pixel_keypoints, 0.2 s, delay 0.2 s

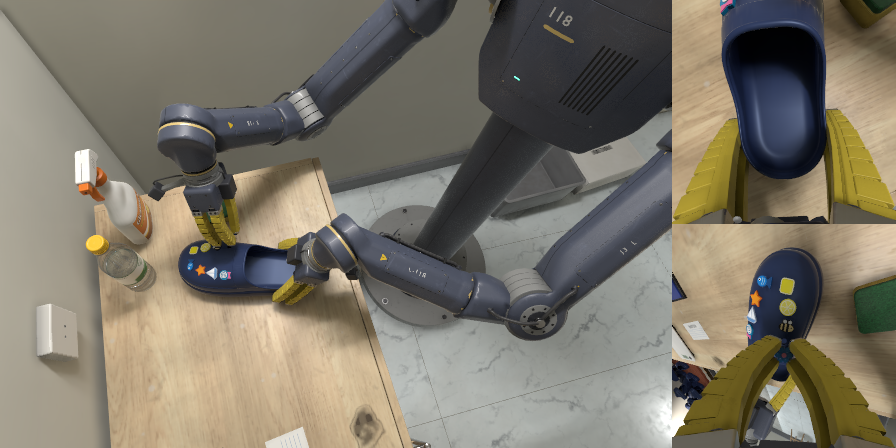R -223 27 839, 10 74 67, 4 -67 74, 9. L -114 109 905, -54 32 78, 5 -91 41, 90. Camera 1695, 5 -41 -91

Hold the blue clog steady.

R375462518391534519393523514 L474552500450540497445605503
